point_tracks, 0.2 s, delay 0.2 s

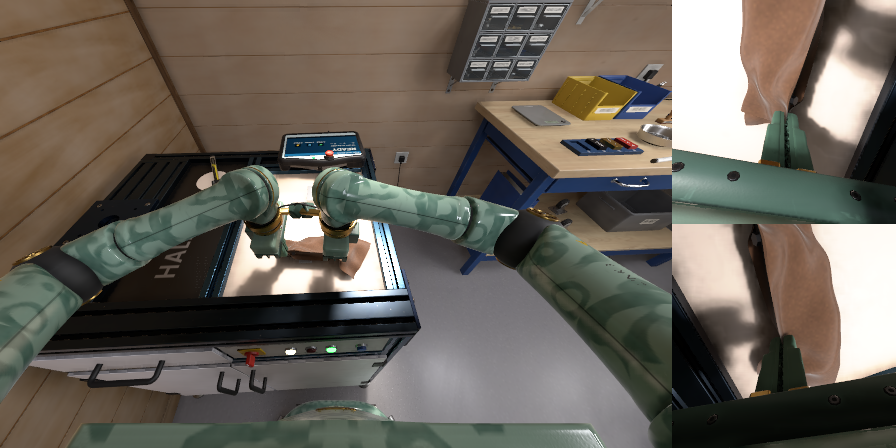R -5 67 529, -6 55 83, 3 -83 55, 2. L -128 63 536, 5 55 83, -2 83 -55, 2. Base. Head 0 49. Camera 1388, 0 -66 -75
0: (336.0, 223.8, 0.429)
1: (332.5, 255.8, 0.523)
2: (332.9, 247.4, 0.535)
10: (265.9, 221.5, 0.436)
11: (280.8, 253.6, 0.530)
12: (282.2, 245.2, 0.543)
base: (0.000, 0.000, 0.000)
head: (0.000, 0.850)

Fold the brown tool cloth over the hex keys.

0: (335.4, 239.5, 0.421)
1: (332.3, 261.4, 0.526)
2: (332.8, 252.0, 0.536)
10: (264.3, 236.5, 0.428)
11: (280.9, 258.5, 0.533)
12: (282.0, 249.2, 0.542)
head: (0.002, 0.851)
